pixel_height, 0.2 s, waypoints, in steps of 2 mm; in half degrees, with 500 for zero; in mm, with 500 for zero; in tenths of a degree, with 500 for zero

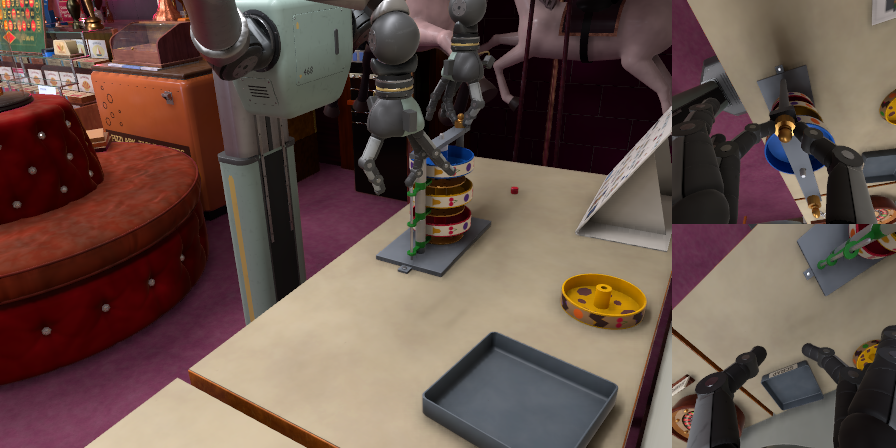R 80 339 867, -1 100 0, 91 1 41, 41, tips 0 -30 145, 23 102 129, 0 29 147, -23 98 133. L 260 327 1198, -3 100 -4, 54 -2 -84, 17, tips 0 19 144, 23 -78 145, 0 -15 145, -23 -79 145. Base. Camera 1385, -3 43 90, 100 6 0

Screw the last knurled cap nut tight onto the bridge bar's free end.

R394180523500500500501t500500499i500500500m500500500r500504496 L459117529499514499485t500471484i500501500m500540475r500500500 B500500500
